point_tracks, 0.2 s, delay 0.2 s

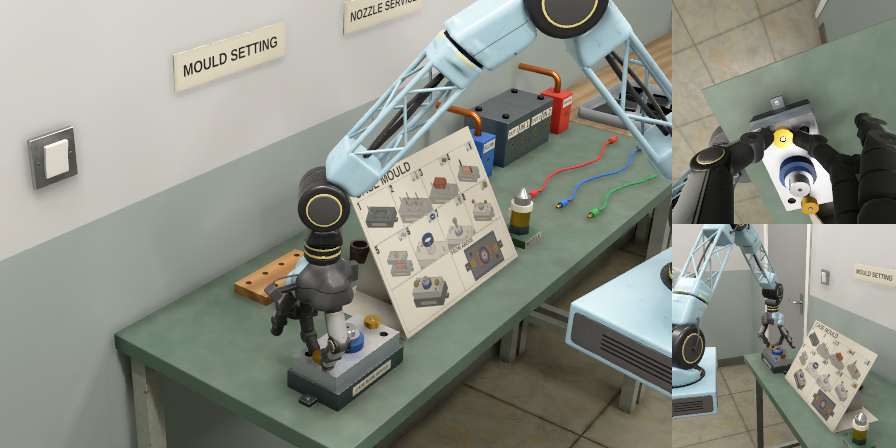R -26 210 1659, -3 90 44, -50 -39 77, 22, tips 0 -25 175, 30 99 175, 0 20 177, -30 106 172. Base. Camera 1023, 2 -89 -45
0: (320.7, 286.5, 1.606)
1: (325.5, 355.3, 1.643)
2: (313.1, 342.9, 1.675)
3: (0.000, -0.025, 0.175)
4: (0.030, 0.099, 0.175)
5: (0.000, 0.020, 0.177)
6: (-0.030, 0.106, 0.172)
base: (0.000, 0.000, 0.000)

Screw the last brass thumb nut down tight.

0: (321.9, 286.0, 1.606)
1: (320.1, 353.2, 1.647)
2: (320.1, 344.0, 1.671)
3: (0.000, 0.000, 0.164)
5: (0.000, -0.015, 0.159)
6: (-0.030, 0.108, 0.170)
